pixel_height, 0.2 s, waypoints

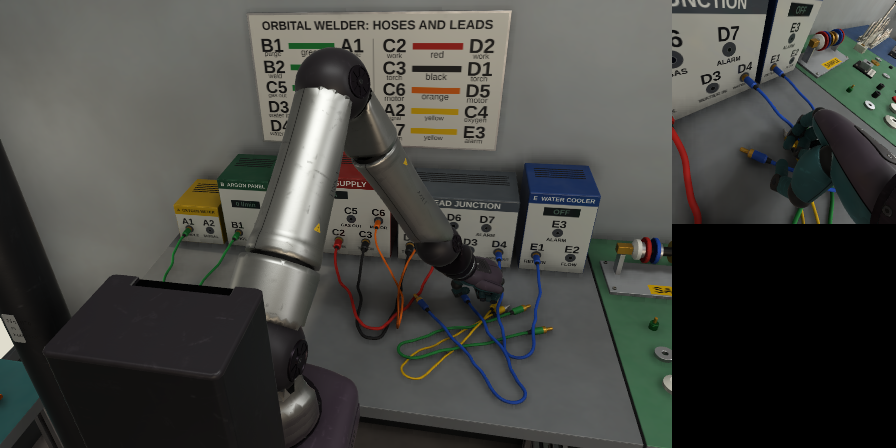R 243 720 871, -6 95 29, 98 0 21, 6, tips 18 32 106, 18 62 108, 6 43 74, -10 40 66, -22 39 60. Base. Camera 761, -3 53 85, 100 5 0

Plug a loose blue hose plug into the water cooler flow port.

R469298023500500500501t500500500i499500500m500500500r500500500l500500500 B500500500
